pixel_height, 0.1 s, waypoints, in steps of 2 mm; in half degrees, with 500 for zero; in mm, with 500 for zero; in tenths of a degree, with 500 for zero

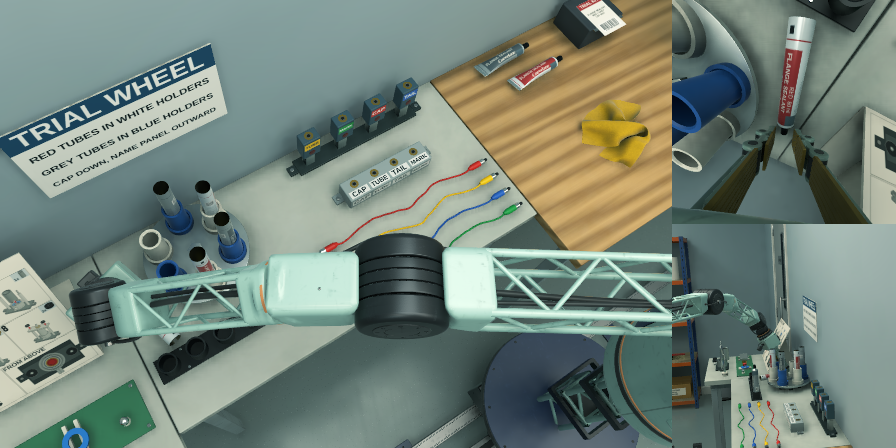R -421 1180 348, -27 89 38, -66 12 -74, 34. Base. Camera 2099, 3 92 39, 100 -4 0

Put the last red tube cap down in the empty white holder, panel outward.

R114285469500499500500 B500500500
